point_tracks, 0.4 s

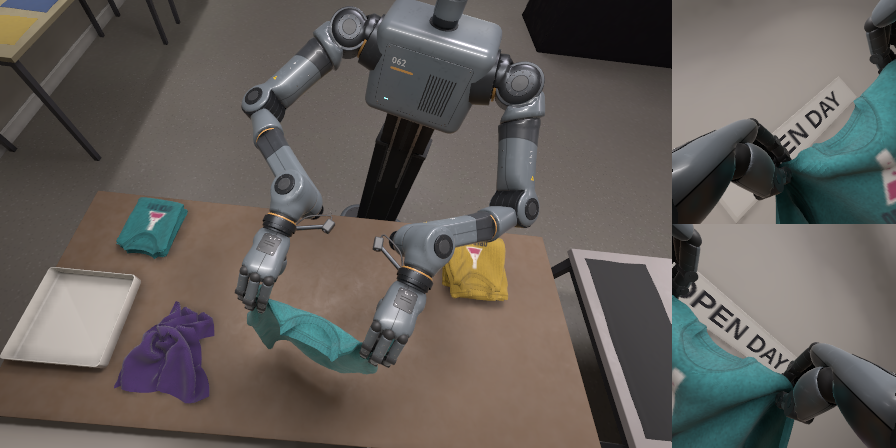R -144 149 605, -29 86 42, -19 37 -91, 0, tips 17 43 121, 24 57 125, 6 56 124, -13 49 121. L 64 229 577, -31 85 42, 33 -32 89, 0, tips 17 -45 120, 24 -58 125, 6 -56 124, -13 -52 121. Base. Camera 1085, 7 -49 -87
0: (272.9, 248.7, 0.554)
1: (261.9, 297.3, 0.614)
2: (257.6, 303.5, 0.595)
3: (0.017, 0.043, 0.121)
4: (0.024, 0.057, 0.125)
5: (0.006, 0.056, 0.124)
6: (-0.013, 0.049, 0.121)
10: (395.7, 299.0, 0.527)
11: (371.2, 344.5, 0.586)
12: (368.6, 351.8, 0.568)
13: (0.017, -0.045, 0.120)
14: (0.024, -0.058, 0.125)
15: (0.006, -0.056, 0.124)
16: (-0.013, -0.052, 0.121)
base: (0.000, 0.000, 0.000)

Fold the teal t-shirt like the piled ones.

0: (273.0, 248.6, 0.554)
1: (261.9, 297.2, 0.613)
2: (257.6, 303.4, 0.595)
3: (0.020, 0.064, 0.111)
4: (0.023, 0.038, 0.117)
5: (0.006, 0.048, 0.120)
10: (395.7, 299.0, 0.526)
11: (371.3, 344.6, 0.586)
12: (368.7, 351.9, 0.568)
13: (0.020, -0.064, 0.112)
14: (0.024, -0.041, 0.118)
15: (0.006, -0.049, 0.121)
